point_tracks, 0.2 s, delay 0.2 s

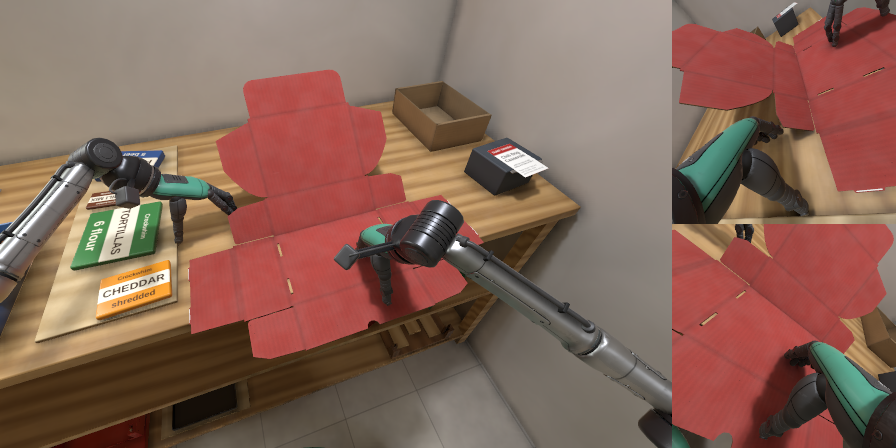R 70 91 561, 1 74 68, -31 -64 70, 96, tips 15 -12 123, 21 106 124, 4 101 126, -12 107 122, -28 104 102. L -274 4 636, 5 73 68, -81 43 -40, 96, tips 15 12 123, 21 -106 124, 4 -107 125, -13 -107 122, -28 -104 102. Base. Head 3 43. Camera 1345, 0 -68 -73
0: (377.9, 224.8, 0.479)
1: (386.0, 297.1, 0.520)
2: (361.1, 250.1, 0.601)
3: (0.015, -0.012, 0.123)
4: (0.021, 0.106, 0.124)
5: (0.004, 0.101, 0.126)
6: (-0.012, 0.107, 0.122)
7: (-0.028, 0.104, 0.102)
10: (183.2, 177.4, 0.555)
11: (177.9, 237.0, 0.613)
12: (231.6, 213.2, 0.660)
13: (0.015, 0.012, 0.123)
14: (0.021, -0.106, 0.124)
15: (0.004, -0.107, 0.125)
16: (-0.013, -0.107, 0.122)
17: (-0.028, -0.104, 0.102)
base: (0.000, 0.000, 0.000)
head: (0.045, 0.745)

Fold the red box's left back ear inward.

0: (376.8, 229.7, 0.497)
1: (386.2, 301.7, 0.529)
2: (361.6, 257.3, 0.616)
5: (0.005, 0.124, 0.122)
6: (-0.013, 0.107, 0.122)
10: (184.2, 177.3, 0.558)
11: (178.7, 236.6, 0.616)
12: (232.1, 213.0, 0.663)
14: (0.021, -0.107, 0.123)
